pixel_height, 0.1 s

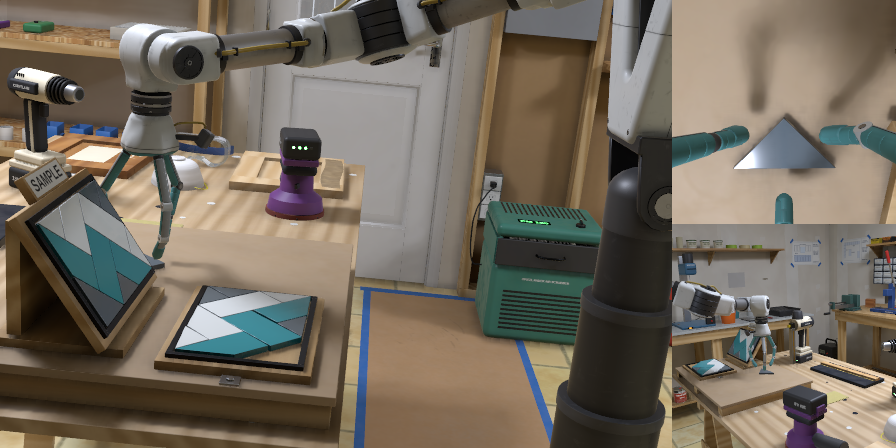R -251 451 1363, 0 100 0, -46 0 -89, 67, tips 0 -40 200, 34 20 199, -34 20 200. Base. Camera 534, 2 28 96, 100 -9 0

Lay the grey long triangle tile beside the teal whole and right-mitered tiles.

R145244080500499501501t500500500i500500500m500500500 B500500500
